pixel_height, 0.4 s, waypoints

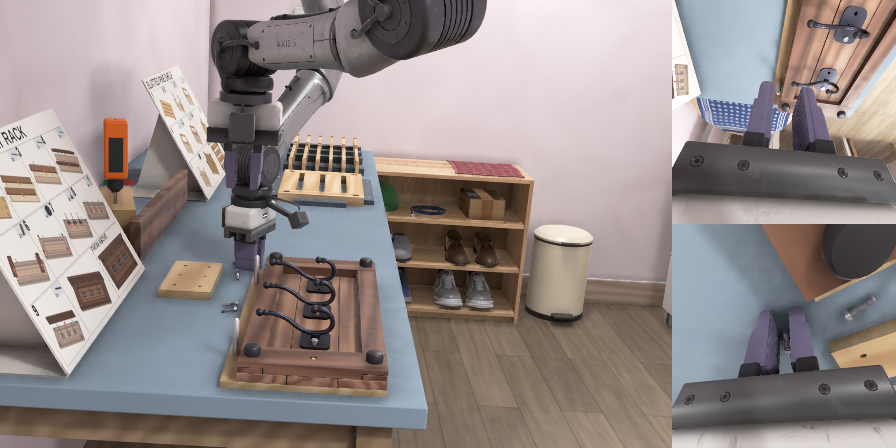R -124 450 1428, 0 100 0, -37 0 -93, 13. L -111 243 1146, 0 100 0, 100 0 -1, 21. Base. Camera 462, 2 25 97, 100 -6 0

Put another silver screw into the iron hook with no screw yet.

R248259014500500500487 B500500500
